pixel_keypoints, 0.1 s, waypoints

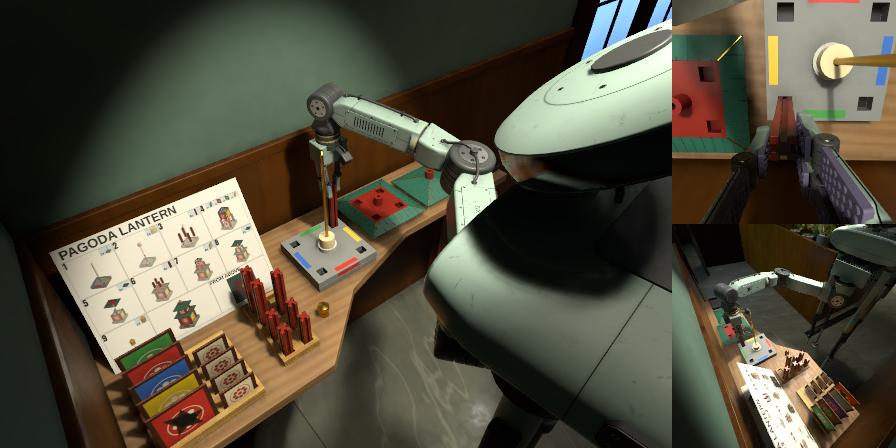R -13 -100 1209, 4 75 66, -81 42 -42, 21. Base. Camera 889, -4 -75 -66

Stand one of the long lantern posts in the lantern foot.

R492390506498444503490451507 B500500500
